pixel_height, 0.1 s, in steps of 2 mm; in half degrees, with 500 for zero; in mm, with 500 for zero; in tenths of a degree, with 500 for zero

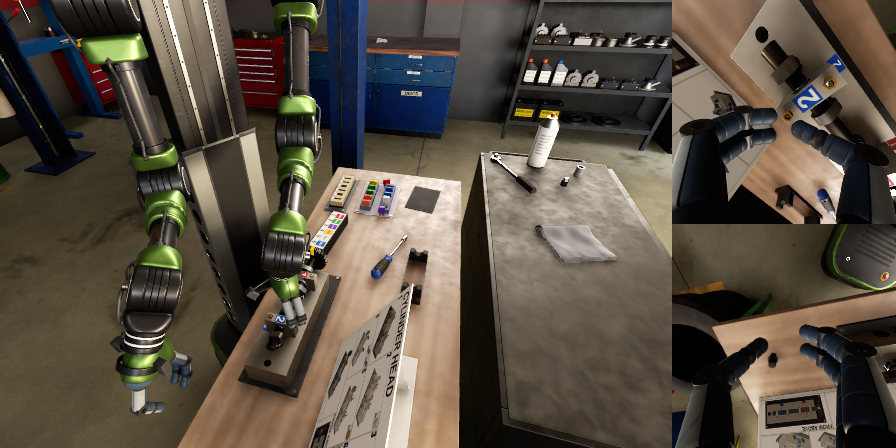R -338 657 321, 0 100 0, 38 -1 93, 35, tips 0 -27 146, 12 25 147, -12 25 147. L -118 670 497, 8 98 -16, -41 18 89, 14, tips 0 16 130, 12 -15 131, -12 -15 130. Base. Camera 1599, -2 62 79, 100 2 0

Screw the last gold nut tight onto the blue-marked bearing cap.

R168391471500500500501t500500500i500500500m500500500 L291316465500425501499t500501500i500500500m500501500 B500500500
